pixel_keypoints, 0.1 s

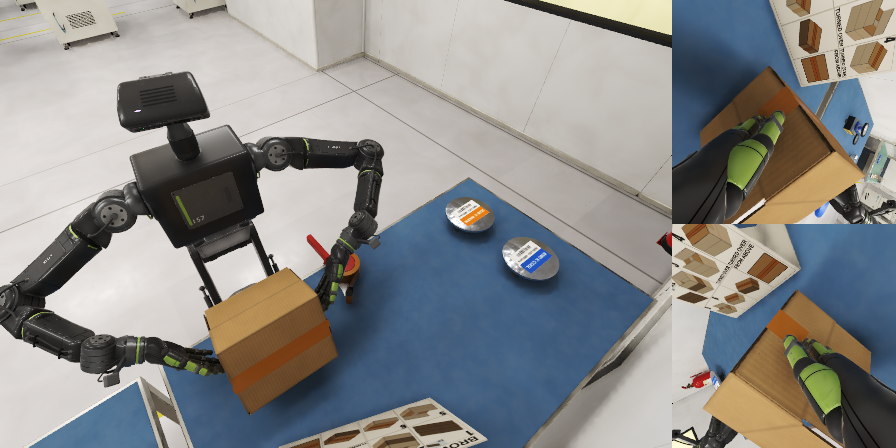R -303 265 835, 81 -53 26, 40 82 42, 31, tips 55 104 74, 27 143 97, 5 157 98, -17 147 95, -40 123 85. L -77 153 923, -89 26 -38, -14 -94 -32, 30, tips 55 -104 74, 27 -143 97, 4 -156 99, -18 -143 99, -40 -123 85. Base. Camera 1851, -3 -66 -75

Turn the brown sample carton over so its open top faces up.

R334720507375665498383676499t500500500i500500500m500482518r499501497l500500500 L510576499471587493471603494t500500500i500500499m501519518r501499500l500500500 B500500500
